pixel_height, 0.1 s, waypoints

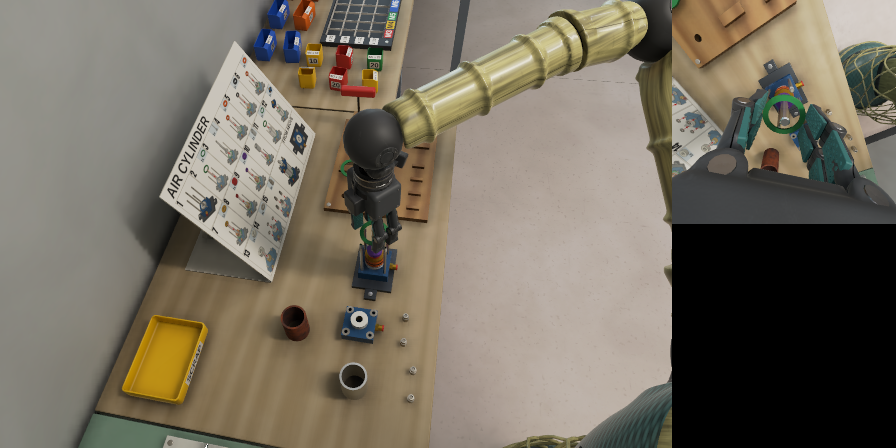R 19 770 512, 0 100 0, 56 0 -83, 52. Base. Camera 921, -5 83 56, 100 7 0

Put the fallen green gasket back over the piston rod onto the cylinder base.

R373233135500501500494 B500500500
